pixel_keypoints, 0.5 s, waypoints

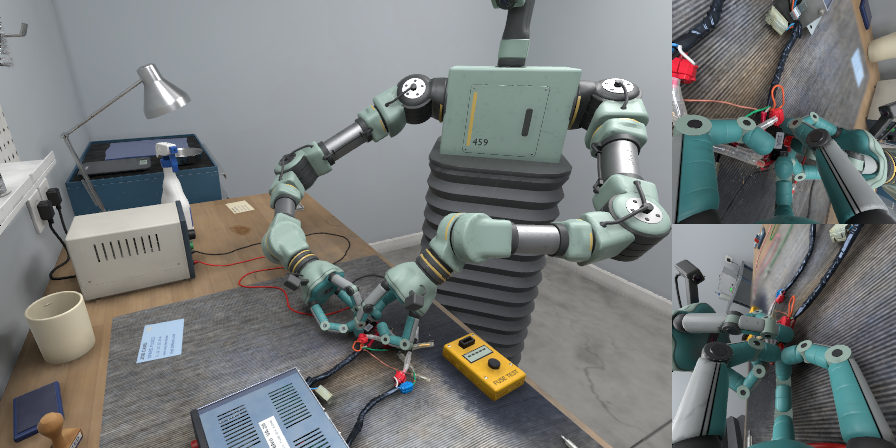R 43 182 673, 65 60 -47, -24 75 62, 0, tips 0 -13 133, 4 3 133, -5 3 133. L 47 185 652, -70 69 18, -68 -57 -46, 11, tips 0 2 148, 16 -10 108, -16 -9 108. Camera 469, 0 -91 -41

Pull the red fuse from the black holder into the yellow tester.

R478578505522637500517653511t500517486i478487476m522488476 L578590498521652496534666500t500487492i500500500m500500500
